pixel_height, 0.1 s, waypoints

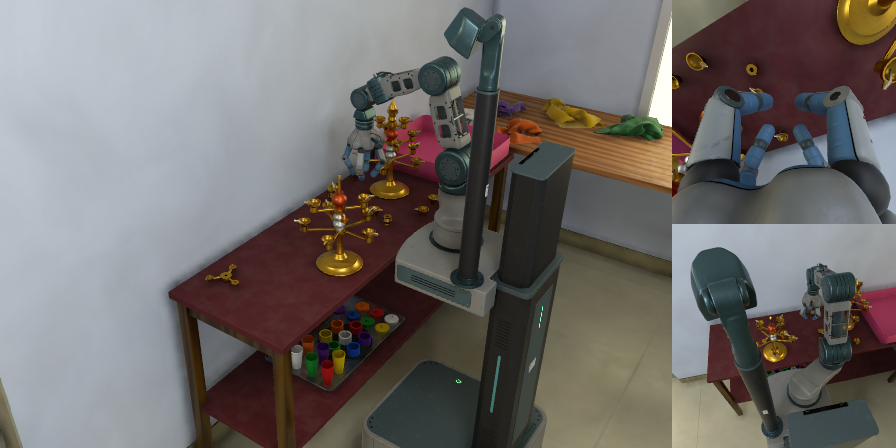R 89 1061 2134, 0 100 -1, -97 0 24, 46, tips 0 -33 157, 33 0 157, 0 33 157, -33 0 157. Base. Camera 1273, 0 51 86, 100 0 0

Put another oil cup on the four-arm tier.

R367178168501536500499t500500500i500500500m500500500r500500500 B500500500
